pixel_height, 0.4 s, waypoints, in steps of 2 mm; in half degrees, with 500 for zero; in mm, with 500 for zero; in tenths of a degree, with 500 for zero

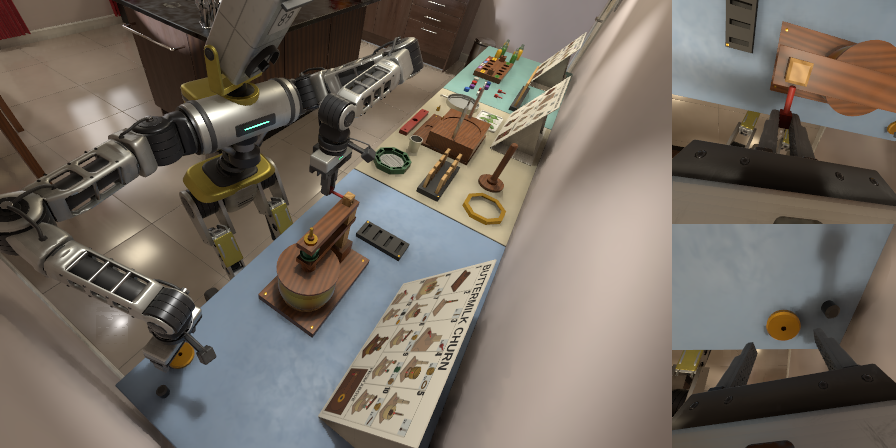R -259 736 263, -19 98 7, -33 0 -95, 80. L 45 550 610, 1 100 0, -56 0 -83, 15. Base. Camera 1581, 9 74 66, 99 -12 0

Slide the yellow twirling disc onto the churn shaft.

R177346423 L329188516500500500485 B500500500
